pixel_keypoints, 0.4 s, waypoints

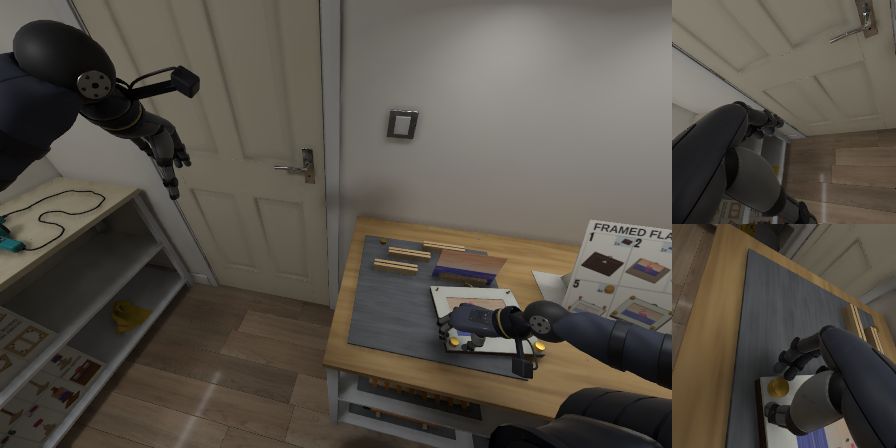R 300 294 631, 1 75 66, -82 -38 43, 32, tips 14 23 125, 24 70 126, 6 70 126, -10 40 66, -21 39 60. L -295 -91 471, 0 75 67, 29 64 -72, 96, tips 15 12 123, 21 -106 124, 4 -106 125, -13 -107 122, -28 -104 102. Base. Camera 686, 0 -75 -66

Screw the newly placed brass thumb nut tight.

R633638498628673516605673482t500500500i500500500m500500500r500500500l500500500 L311326499 B500500500
